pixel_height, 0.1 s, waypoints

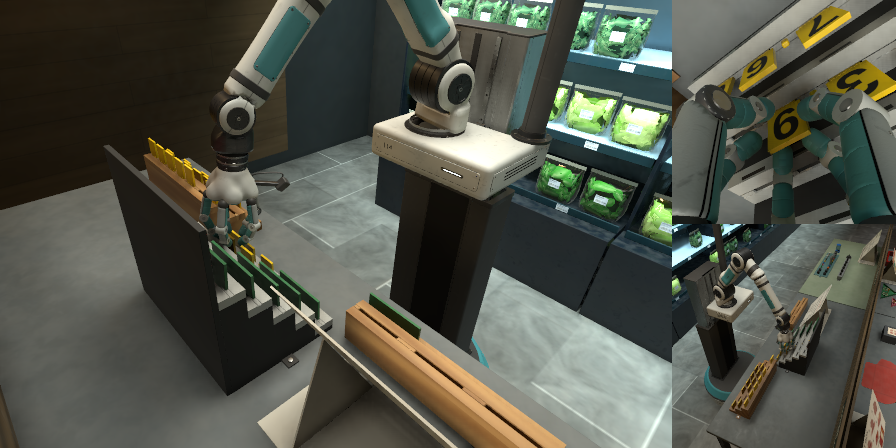R -201 513 738, -9 99 -9, -71 -13 -70, 32, tips 0 -26 146, 27 -6 147, 14 19 146, -14 17 146, -27 -7 147. Base. Camera 627, 2 55 84, 100 -3 0

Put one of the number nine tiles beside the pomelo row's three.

R230228127500500500506t500500500i497499500m502503501r497505502l503500501 B500500500
